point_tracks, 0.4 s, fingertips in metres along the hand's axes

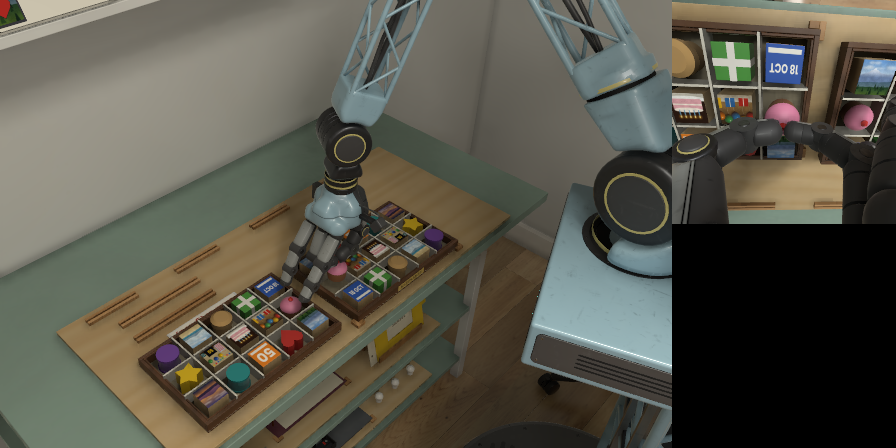R 1 72 1347, -4 80 60, -69 41 -59, 1, tips 0 -14 158, 30 112 167, 0 10 160, -30 102 173. Base. Camera 987, 2 -78 -63
0: (338.2, 210.3, 1.275)
1: (339.1, 258.3, 1.353)
2: (331.5, 263.1, 1.341)
3 thumb: (0.000, -0.014, 0.158)
4 index: (0.030, 0.112, 0.167)
5 middle: (0.000, 0.010, 0.160)
6 ring: (-0.030, 0.102, 0.173)
base: (0.000, 0.000, 0.000)

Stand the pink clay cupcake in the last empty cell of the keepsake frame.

0: (337.6, 221.3, 1.291)
1: (337.8, 268.1, 1.370)
2: (330.6, 272.7, 1.358)
3 thumb: (0.000, -0.011, 0.156)
4 index: (0.030, 0.113, 0.166)
5 middle: (0.000, 0.005, 0.157)
